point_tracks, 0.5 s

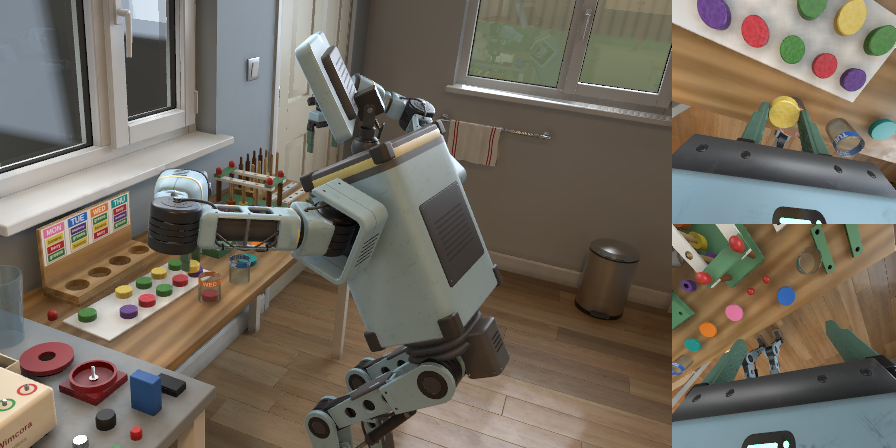R -45 -261 2034, -9 92 39, 65 -24 72, 110. L -366 96 1533, -9 92 39, 28 -35 90, 41. Base. Camera 832, 9 -92 -39
0: (324.5, 109.7, 1.987)
1: (308.3, 148.1, 1.987)
2: (334.4, 142.2, 2.080)
10: (190.0, 217.3, 1.486)
11: (195.7, 256.3, 1.560)
12: (183.9, 266.1, 1.505)
base: (0.000, 0.000, 0.000)

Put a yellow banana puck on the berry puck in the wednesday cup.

0: (324.4, 109.5, 1.986)
1: (308.2, 148.0, 1.987)
2: (334.2, 142.0, 2.080)
10: (208.4, 216.6, 1.502)
11: (213.2, 255.5, 1.574)
12: (202.7, 264.6, 1.523)
